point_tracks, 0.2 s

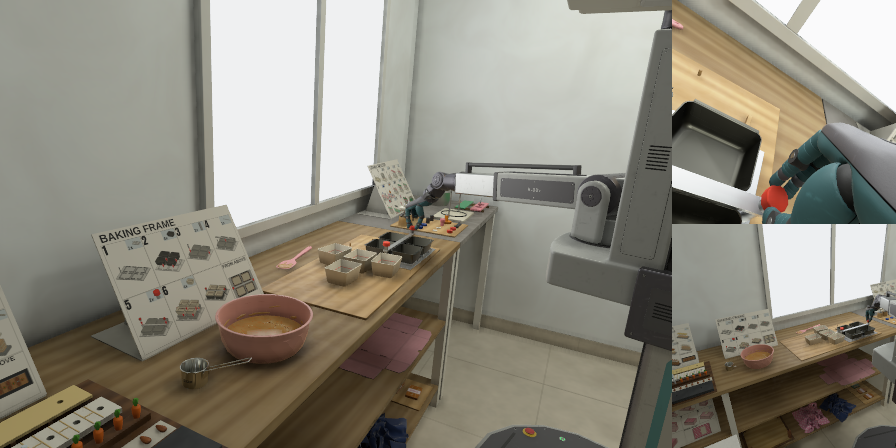R 319 7 1914, -5 97 24, -70 -21 68, 16, tips 15 30 122, 24 62 123, 6 61 123, -8 28 68, -16 30 58. Base. Camera 570, 4 -97 -25
0: (414.6, 196.2, 1.885)
1: (415.5, 225.6, 1.902)
2: (408.3, 223.7, 1.927)
3: (0.015, 0.030, 0.122)
4: (0.024, 0.062, 0.123)
5: (0.006, 0.061, 0.123)
6: (-0.008, 0.028, 0.068)
7: (-0.016, 0.030, 0.058)
base: (0.000, 0.000, 0.000)

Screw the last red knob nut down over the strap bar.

0: (414.8, 196.2, 1.885)
1: (413.5, 225.3, 1.905)
2: (410.9, 224.0, 1.924)
3: (0.017, 0.048, 0.115)
4: (0.022, 0.051, 0.120)
5: (0.006, 0.051, 0.119)
6: (-0.008, 0.028, 0.065)
